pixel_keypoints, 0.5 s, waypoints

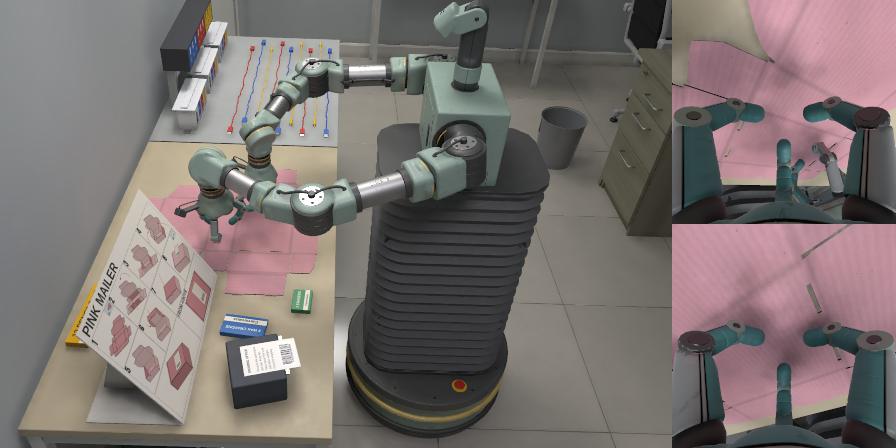R -207 -48 1758, -3 77 64, 87 -29 39, 47, tips 0 -32 133, 27 16 132, -27 16 132. L -300 11 1626, -3 62 79, -86 -42 30, 47, tips 0 31 133, 27 -16 132, -27 -16 132. Base. Camera 1105, 3 -77 -64

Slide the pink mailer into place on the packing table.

R424430507414487506439476508t500500500i500500500m500500500 L379460500373496501396514499t500500500i500500500m500500500 B500500500
